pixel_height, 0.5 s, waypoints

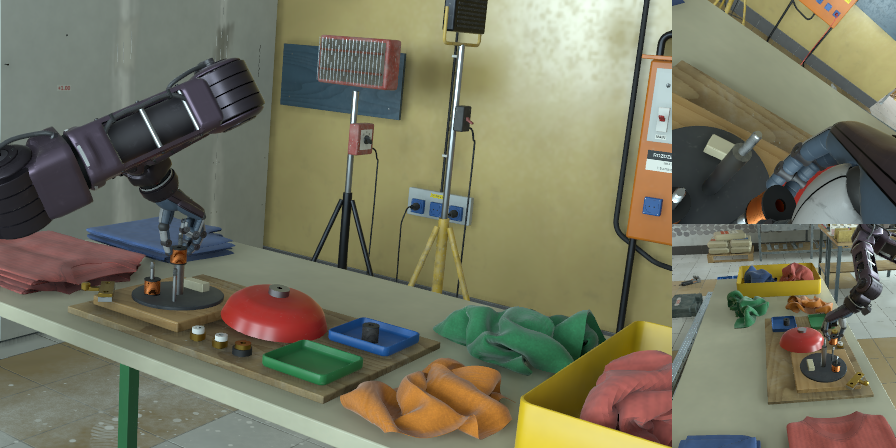R -242 371 1501, -4 100 5, 77 0 63, 20, tips 13 21 105, 20 54 105, 6 55 105, -8 35 47, -18 35 43. Base. Camera 505, 2 20 98, 100 -7 0

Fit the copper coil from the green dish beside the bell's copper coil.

R176250127500500500485t502515496i499492498m500492497r500501500l500500500 B500500500
